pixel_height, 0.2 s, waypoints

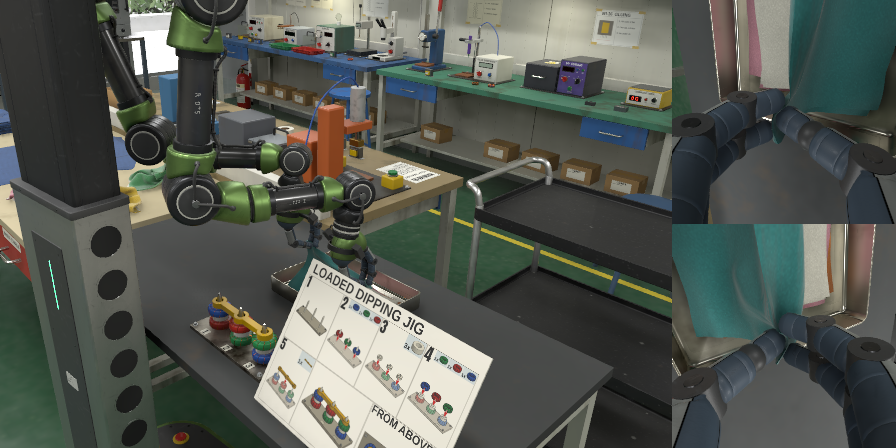R 75 701 1258, 34 89 30, 68 -45 58, 0, tips 0 -8 146, 12 5 147, -12 6 147. L -56 684 1414, 35 89 29, -67 46 -58, 0, tips 0 4 144, 12 -8 147, -12 -13 145. Base. Camera 814, 1 41 91, 100 -2 0

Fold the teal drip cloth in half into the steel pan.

R365282102499501500500t500512495i500492497m500491496 L312245117500501501500t500496498i500507497m500501499 B500500500
